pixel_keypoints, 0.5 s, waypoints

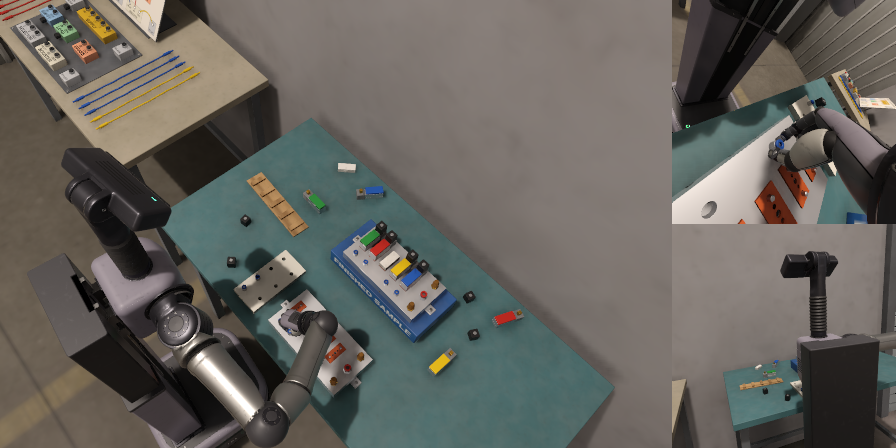R -127 301 1482, -5 51 86, -84 -49 24, 1, tips 12 30 104, 13 51 105, 6 37 52, -8 36 47. Base. Camera 2323, 4 -51 -86

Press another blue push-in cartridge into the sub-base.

R453634498456660499453657498t504527487i506473486m500500500r500500500 B500500500
